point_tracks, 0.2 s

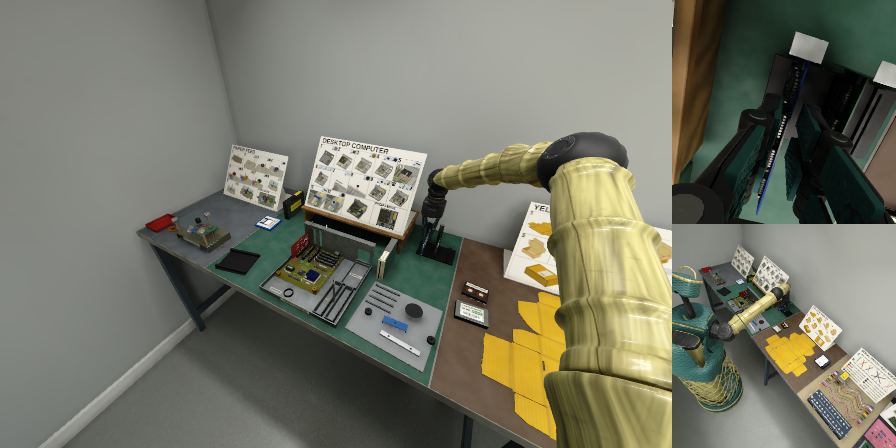R 389 29 1047, 2 83 56, 87 27 -42, 15. Base. Head -10 35. Camera 728, 0 -82 -58
0: (432.9, 205.3, 0.980)
1: (422.9, 228.7, 1.055)
2: (431.4, 231.0, 1.040)
base: (0.000, 0.000, 0.000)
head: (-0.174, 0.612)

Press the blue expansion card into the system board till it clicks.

0: (433.1, 205.0, 0.979)
1: (423.0, 228.5, 1.054)
2: (431.5, 230.8, 1.040)
head: (-0.172, 0.611)
